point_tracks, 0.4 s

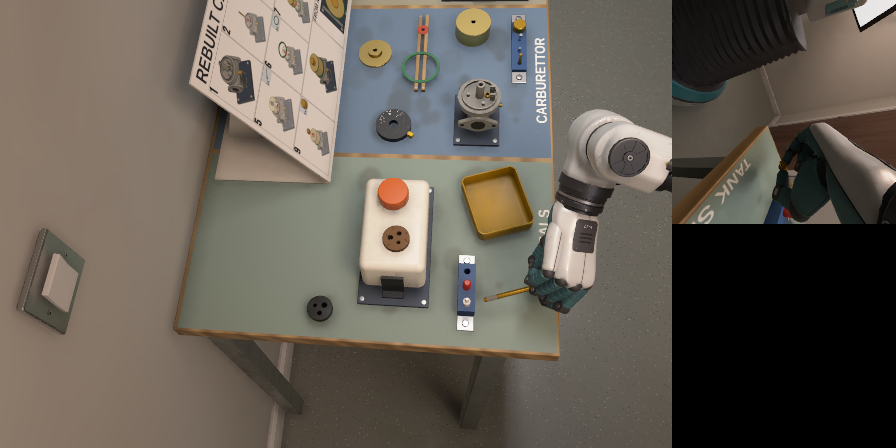R 272 89 941, -41 51 76, 13 85 -50, 1, tips 17 34 106, 18 57 108, 6 44 67, -10 42 60, -22 40 54. Base. Camera 1815, -12 -42 -90
0: (595.1, 245.7, 0.850)
1: (531.8, 281.2, 0.946)
2: (536.0, 295.0, 0.936)
3: (0.017, 0.034, 0.106)
4: (0.018, 0.057, 0.108)
5: (0.006, 0.044, 0.067)
6: (-0.010, 0.042, 0.060)
7: (-0.022, 0.040, 0.054)
base: (0.000, 0.000, 0.000)

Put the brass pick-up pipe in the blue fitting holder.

0: (571.1, 235.1, 0.819)
1: (517.5, 268.6, 0.924)
2: (516.1, 281.4, 0.913)
3: (0.018, 0.037, 0.106)
4: (0.019, 0.054, 0.106)
5: (0.006, 0.044, 0.066)
7: (-0.021, 0.040, 0.054)
